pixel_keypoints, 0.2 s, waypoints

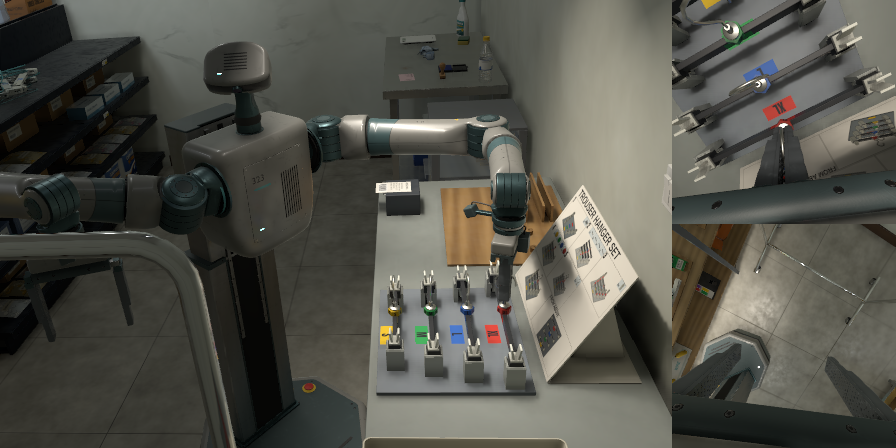R -454 187 1204, 7 88 47, -96 19 -20, 128. L 379 157 1465, 8 88 47, 39 -46 80, 3. Base. Camera 974, -8 -88 -47

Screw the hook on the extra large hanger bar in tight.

R239567500296636500214662500 L669535500669601496663605504 B500500500
